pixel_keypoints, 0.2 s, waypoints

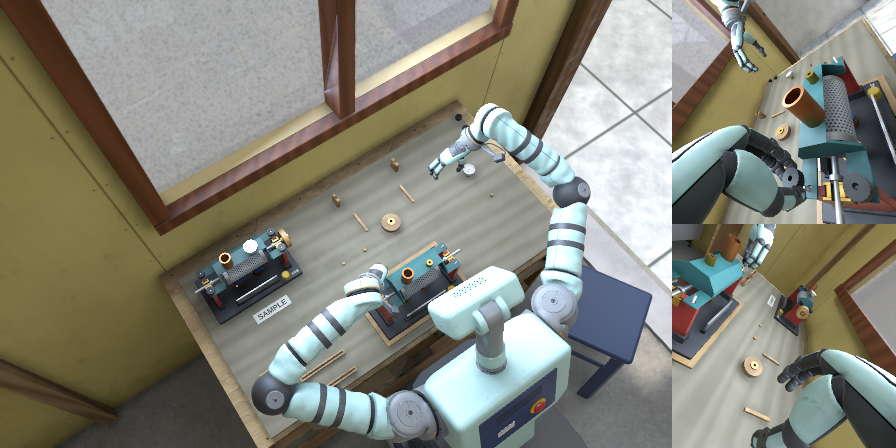R 302 -141 1624, 1 44 90, -96 25 -10, 54, tips 12 6 104, 20 72 105, 5 72 105. L 106 156 1519, 2 44 90, -31 86 -41, 15, tips 13 -25 104, 20 -53 105, 6 -51 105. Base. Camera 1609, -3 -44 -90

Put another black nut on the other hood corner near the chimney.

R625373523629406520607411523t500500500i500500500m500500500 L542564501539595503541585499t501490497i499506498m500506498 B500500500
